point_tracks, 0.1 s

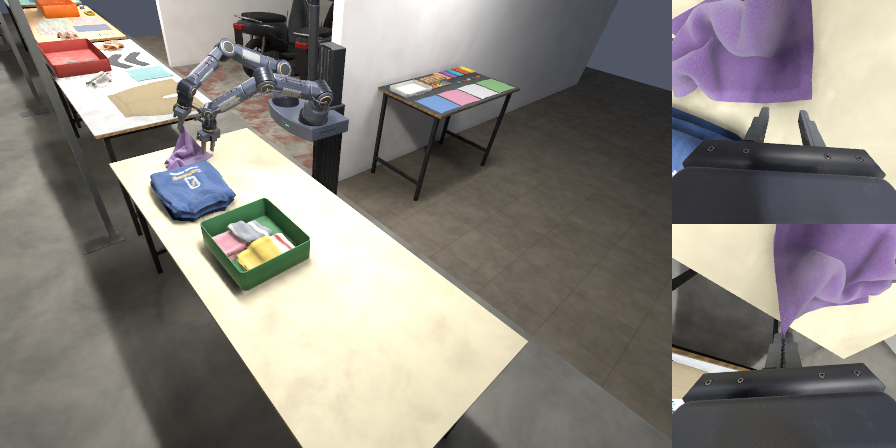R -814 -509 1920, -41 67 62, -11 63 -76, 3. L -664 -383 1907, -27 70 66, 58 -43 69, 42. Base. Camera 1045, 8 -76 -64
0: (182.8, 105.6, 1.846)
1: (180.2, 124.6, 1.929)
2: (178.2, 126.5, 1.912)
10: (208.0, 129.2, 1.828)
11: (211.8, 147.5, 1.929)
12: (202.0, 151.0, 1.886)
base: (0.000, 0.000, 0.000)

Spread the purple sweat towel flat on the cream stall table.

0: (182.8, 105.6, 1.846)
1: (180.1, 124.6, 1.929)
2: (178.2, 126.5, 1.912)
10: (208.5, 129.0, 1.848)
11: (211.4, 146.9, 1.949)
12: (202.3, 150.7, 1.904)
